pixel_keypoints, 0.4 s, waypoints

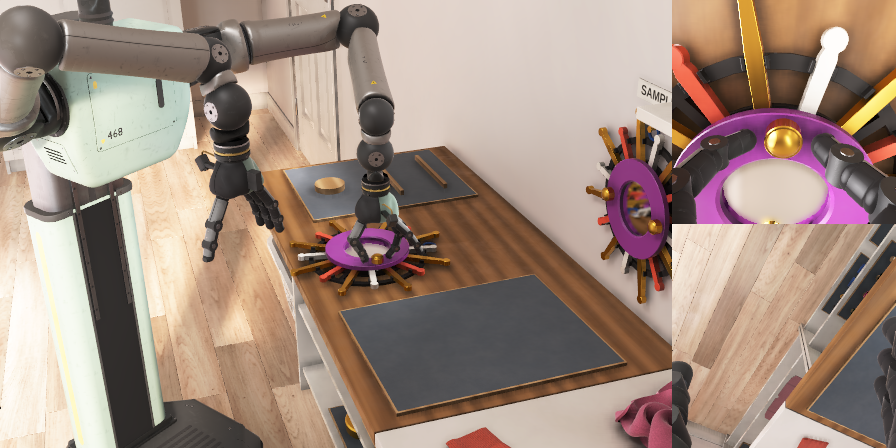R -165 21 1518, 4 90 43, 63 -36 69, 126, tips 0 -75 145, 23 74 147, 0 74 147, -23 74 147. L 89 65 1912, 4 90 43, -96 15 -24, 38, tips 0 28 144, 23 -91 138, 0 -27 146, -23 -90 138. Base. Camera 939, -4 -90 -43

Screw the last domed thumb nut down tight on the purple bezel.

R398420500373540500433494500 L539466499527546496553536502t500501501i500489492m500500501r500488491 B501501500
